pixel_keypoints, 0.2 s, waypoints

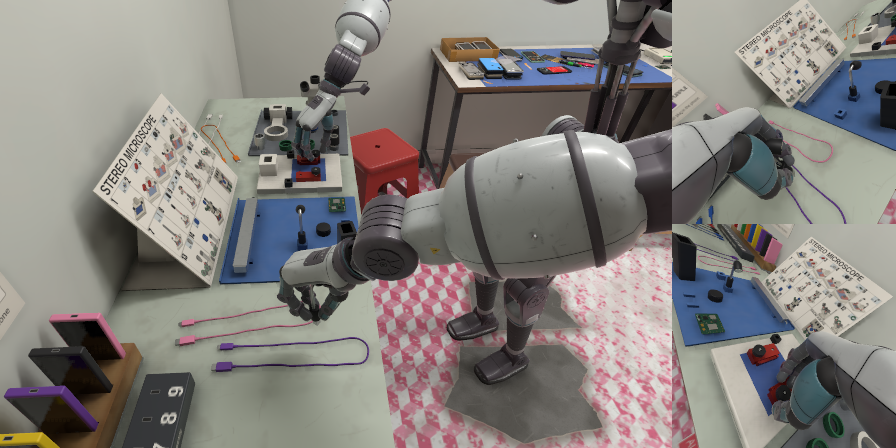R -60 -218 1205, 0 75 66, -80 40 -45, 31, tips 21 32 153, 33 84 154, 9 84 154. L -34 146 698, 0 76 65, 94 22 -26, 5, tips 21 -44 152, 34 -67 154, 9 -71 153. Base. Camera 1478, -1 -76 -65

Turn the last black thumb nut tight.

R477333500484382505473396493t499500500i500499500m500500500 L476552500484627501474623499t504475490i497513494m500513494 B500500500
